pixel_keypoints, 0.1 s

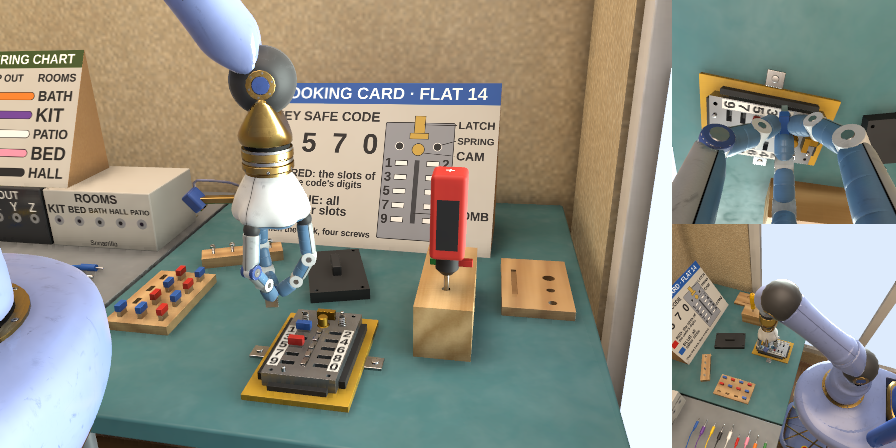R -74 77 774, 2 93 37, 52 -32 79, 5, tips 0 -11 146, 10 6 146, -7 4 144. Base. Camera 1197, -4 -93 -36

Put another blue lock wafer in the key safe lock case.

R456472483455615488466606481t500509496i491491494m505497497 B500500500
